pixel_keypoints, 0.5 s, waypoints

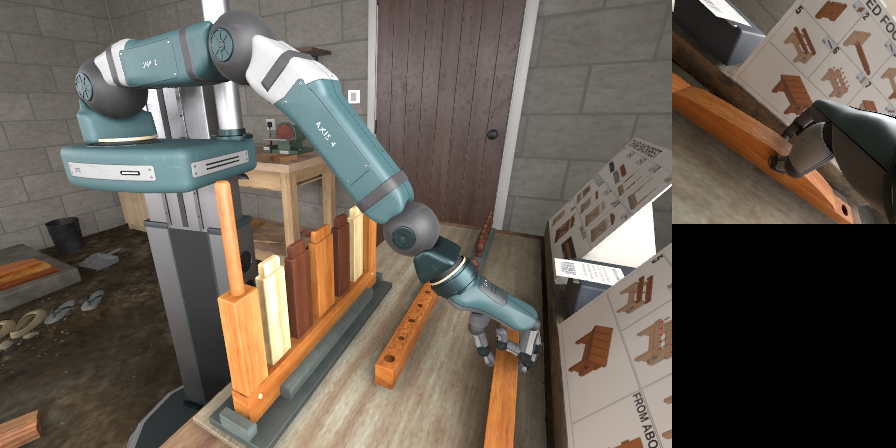R 243 197 468, 17 94 31, 85 1 -52, 13, tips 15 28 124, 15 67 125, 7 44 64. Base. Camera 1199, -2 -94 -34

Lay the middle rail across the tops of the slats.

R663593504649696508680706500t500496500i500505500m500500501 B500500500
